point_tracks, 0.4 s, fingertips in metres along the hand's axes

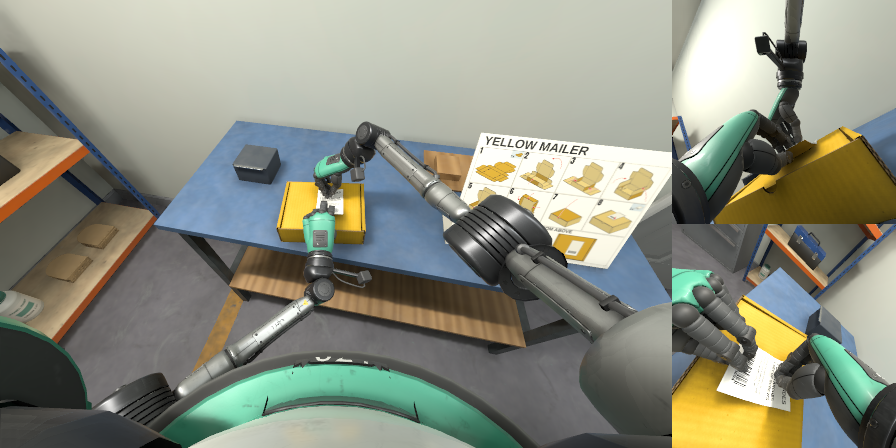R -22 -88 701, -1 58 81, -98 -17 11, 0, tips 14 43 123, 20 49 125, 5 48 124, -13 51 122, -27 53 109. L -20 -31 652, 3 -44 90, 3 90 44, 0, tips 15 -41 124, 23 -53 125, 6 -53 125, -10 -43 56, -22 -42 51. Base. Head 2 52. Camera 599, 0 -59 -81
0: (326.3, 160.3, 0.603)
1: (330.7, 193.4, 0.700)
2: (324.0, 192.4, 0.702)
3 thumb: (0.014, 0.043, 0.123)
4 index: (0.020, 0.049, 0.125)
5 middle: (0.005, 0.048, 0.124)
6 ring: (-0.013, 0.051, 0.122)
7 little: (-0.027, 0.053, 0.109)
10: (324.6, 232.6, 0.545)
11: (327.6, 214.8, 0.656)
12: (327.3, 208.0, 0.648)
13 thumb: (0.015, -0.041, 0.124)
14 index: (0.023, -0.053, 0.125)
15 middle: (0.006, -0.053, 0.125)
16 ring: (-0.010, -0.043, 0.056)
17 little: (-0.022, -0.042, 0.051)
base: (0.000, 0.000, 0.000)
head: (0.036, 0.914)

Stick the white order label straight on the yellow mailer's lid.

0: (327.3, 164.1, 0.614)
1: (331.7, 196.4, 0.710)
2: (325.1, 195.4, 0.712)
3 thumb: (0.019, 0.072, 0.109)
4 index: (0.019, 0.033, 0.117)
5 middle: (0.005, 0.042, 0.121)
7 little: (-0.027, 0.054, 0.109)
10: (324.7, 230.7, 0.543)
11: (327.7, 213.4, 0.655)
12: (327.4, 206.4, 0.646)
13 thumb: (0.015, -0.040, 0.124)
14 index: (0.023, -0.054, 0.125)
15 middle: (0.006, -0.054, 0.125)
16 ring: (-0.011, -0.043, 0.056)
17 little: (-0.021, -0.042, 0.051)
